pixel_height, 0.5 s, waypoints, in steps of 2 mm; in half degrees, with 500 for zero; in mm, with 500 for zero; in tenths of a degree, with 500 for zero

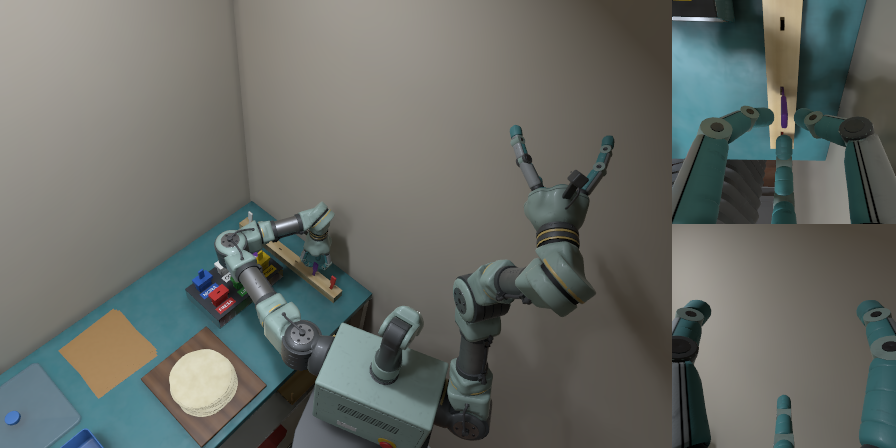R 400 552 638, 16 -18 97, 90 44 -6, 142, tips 0 -82 147, 71 41 147, -71 41 147. L 31 1418 1023, 0 100 0, 18 0 98, 25, tips 0 20 146, 17 -10 146, -18 -10 147. Base. Camera 1533, 5 76 64, 100 -7 0

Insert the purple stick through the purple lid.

R552153491i500500500m500500500 L316265047500499500486t500493500i493503500m507504500 B500500500
